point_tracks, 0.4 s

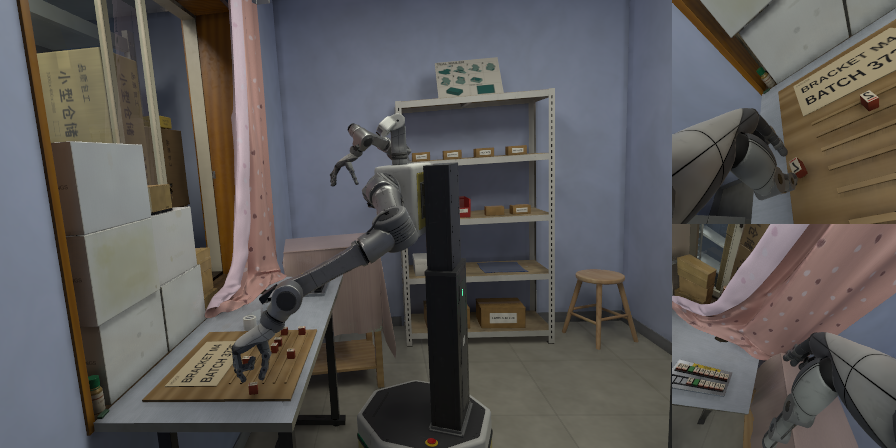R 41 -199 2146, 7 99 14, -90 0 43, 104, tips 9 -10 133, 25 112 135, 7 113 135, -11 113 131. L -217 394 1152, 7 99 14, 99 -9 11, 16, tips 15 -28 134, 16 -74 136, 7 -47 80, -11 -44 71. Base. Camera 598, -7 -99 -14
0: (341.7, 157.0, 2.129)
1: (355.2, 181.4, 2.120)
2: (331.9, 182.5, 2.173)
3: (0.009, -0.010, 0.133)
4: (0.025, 0.112, 0.135)
5: (0.007, 0.113, 0.135)
6: (-0.011, 0.113, 0.131)
10: (247.0, 330.7, 1.135)
11: (258.5, 373.9, 1.154)
12: (244.5, 375.5, 1.150)
13: (0.015, -0.028, 0.134)
14: (0.016, -0.074, 0.136)
15: (0.007, -0.047, 0.080)
16: (-0.011, -0.044, 0.071)
base: (0.000, 0.000, 0.000)

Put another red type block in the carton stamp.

0: (341.7, 157.0, 2.129)
1: (355.2, 181.4, 2.119)
2: (331.9, 182.5, 2.172)
10: (247.1, 337.2, 1.143)
11: (258.6, 380.0, 1.162)
12: (244.8, 381.7, 1.158)
15: (0.007, -0.047, 0.079)
